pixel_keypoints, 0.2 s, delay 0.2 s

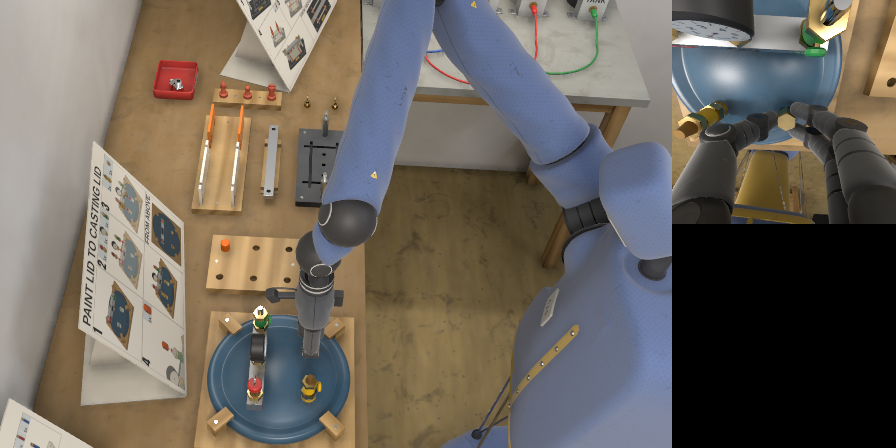R -47 215 1517, -8 63 77, 2 -77 64, 13, tips 0 -18 176, 15 17 177, -15 17 178. Base. Camera 1389, 7 -63 -77

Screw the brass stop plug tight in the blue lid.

R476614500470671504476662496t500528486i500479491m500479491 B500500500
